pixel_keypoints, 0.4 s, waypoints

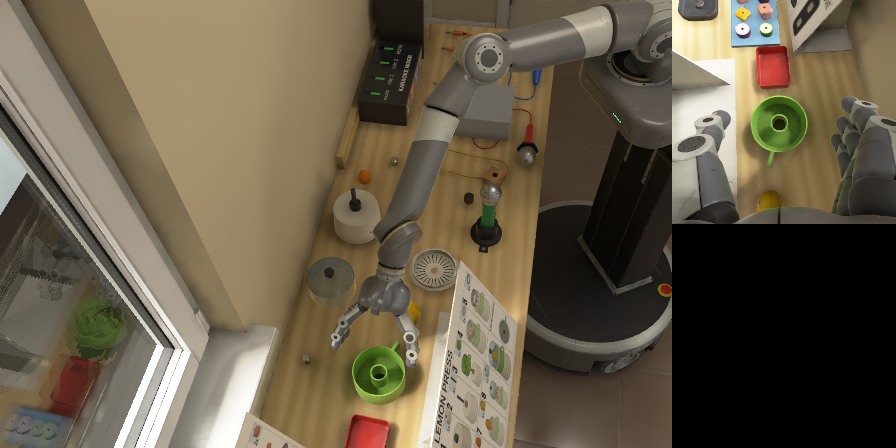R 89 276 1555, -15 93 34, -92 -25 29, 146, tips 0 -86 176, 30 84 178, 0 84 178, -30 83 178. Base. Camera 1595, -11 -57 -82

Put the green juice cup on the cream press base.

R547608500571696501505663499t500500500i500500500m500500500r500500500 B506500513
